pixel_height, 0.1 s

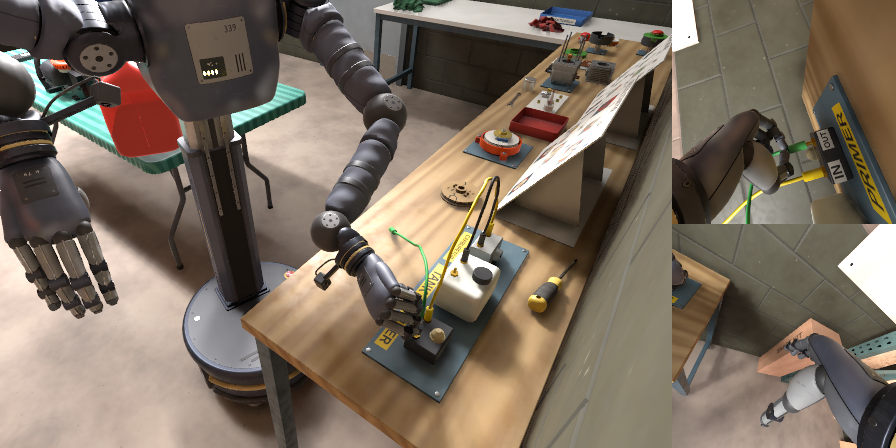R -294 355 350, 0 100 0, 56 0 -83, 96, tips 15 -12 123, 21 106 124, 4 106 125, -13 107 122, -28 104 102. L 148 541 411, 91 36 -18, 15 10 98, 0, tips 18 -37 106, 20 -52 108, 7 -45 63, -10 -43 56, -22 -42 51. Base. Camera 626, 0 63 77, 100 0 0

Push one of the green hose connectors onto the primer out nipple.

R094266271 L424323073500500500501t501493497i501507496m500500501r500500500l500500500
